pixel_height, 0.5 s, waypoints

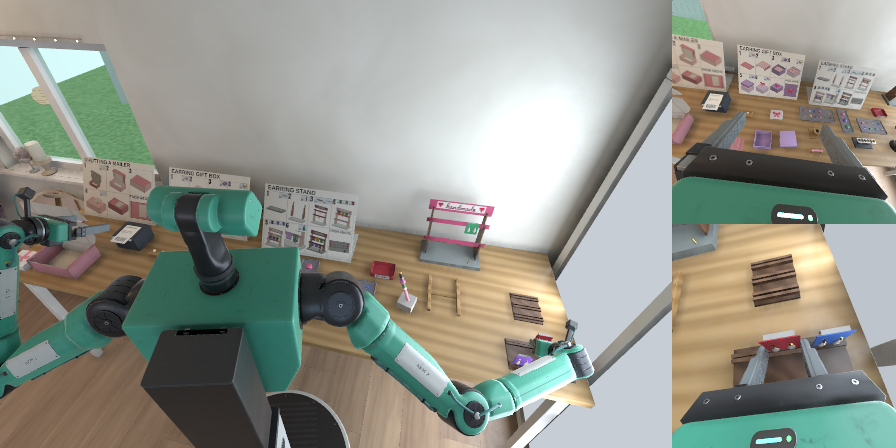R 669 1044 590, 16 74 66, 97 1 -24, 47. L -713 607 725, 26 53 81, 95 0 -31, 110. Base. Camera 1096, -1 65 76, 100 2 0

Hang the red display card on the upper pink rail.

R543331108500500500497 L087222488 B500500500
